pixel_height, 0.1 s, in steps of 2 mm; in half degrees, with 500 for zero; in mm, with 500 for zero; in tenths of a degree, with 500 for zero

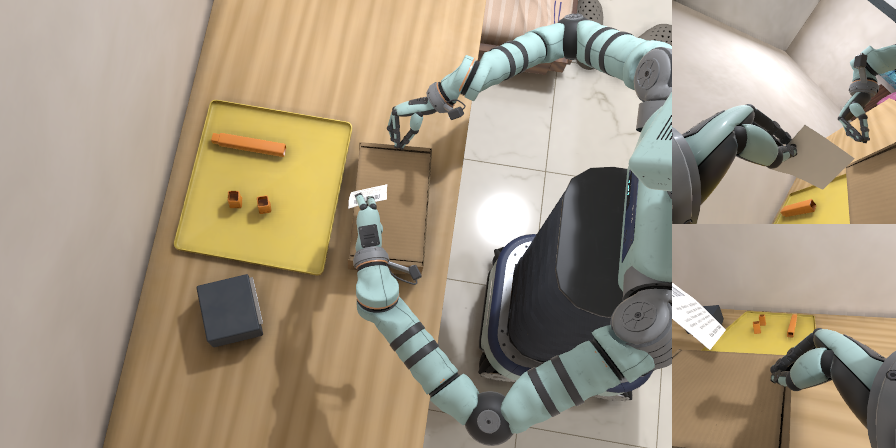R 97 1660 696, -25 71 -66, -93 0 36, 0, tips 11 33 104, 18 40 105, 3 41 105. L 30 1559 532, -7 66 75, 17 75 -64, 0, tips 13 -35 103, 17 -42 104, 2 -42 104. Base. Camera 2567, -2 95 30, 100 2 0

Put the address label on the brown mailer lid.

R397142454500500500500t500503499i500501500m500499500 L378198493509516505500t502475487i498518491m502504498 B500500500
